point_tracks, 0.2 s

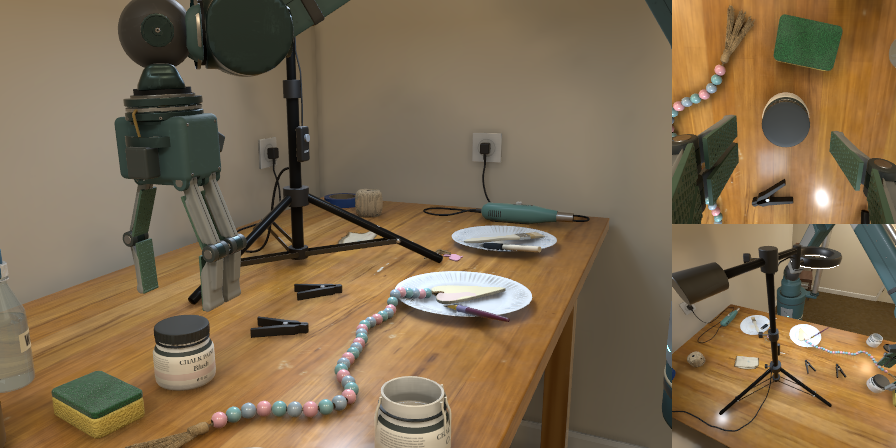R -193 75 789, 4 97 24, -88 -8 47, 110. Camera 376, -2 -97 -23
0: (172.0, 189.0, 0.761)
1: (222.7, 289.2, 0.759)
2: (143.9, 276.6, 0.820)

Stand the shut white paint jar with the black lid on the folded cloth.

0: (171.4, 193.8, 0.762)
1: (219.9, 294.8, 0.759)
2: (141.4, 280.7, 0.820)
